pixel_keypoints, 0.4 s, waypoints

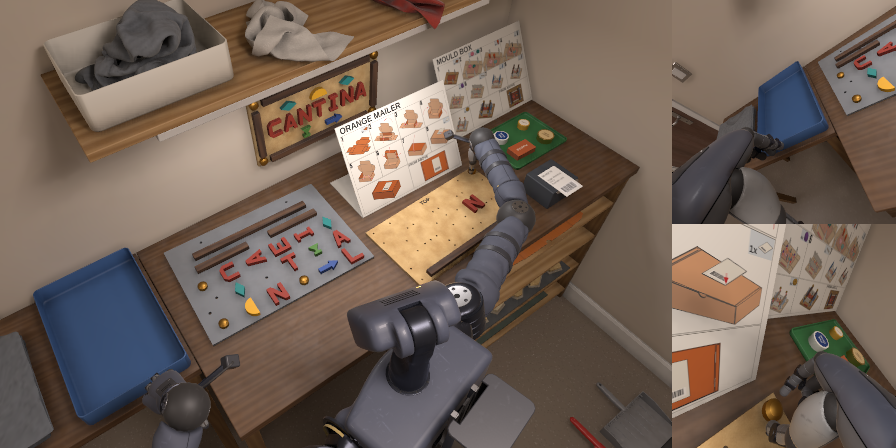R 459 -196 1724, 2 66 75, 39 -70 60, 20, tips 15 23 125, 15 71 126, 7 45 63, -10 42 57, -22 41 51. L -297 352 1014, 3 65 76, 74 50 -45, 96, tips 15 12 123, 21 -106 124, 4 -106 125, -13 -107 122, -28 -104 102. Base. Camera 1246, -3 -64 -76

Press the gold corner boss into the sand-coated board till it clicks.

R640375490632423489635409492t500500500i500500500m500498510r500498507l500499506 L333727500 B500500500
